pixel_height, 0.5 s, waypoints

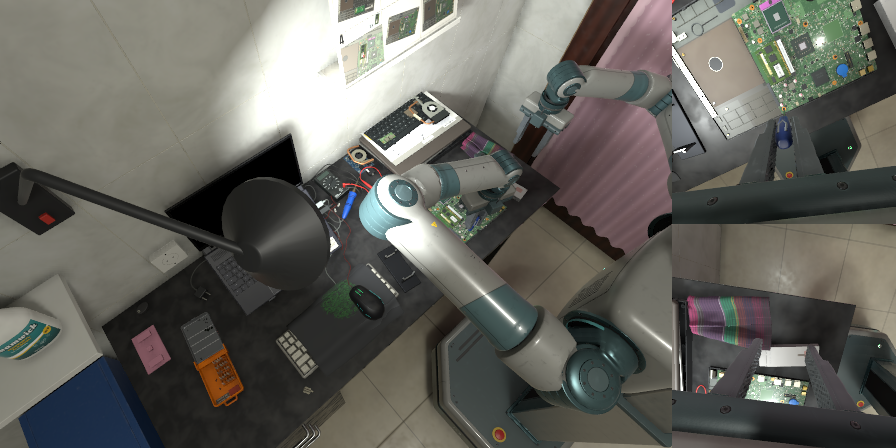R 545 984 785, 0 100 0, 64 0 -77, 60. L 345 1010 534, 0 100 0, 93 0 36, 19. Base. Camera 1131, -5 88 47, 100 5 0

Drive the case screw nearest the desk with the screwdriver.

R526144147 L472222121500366500481 B500500500
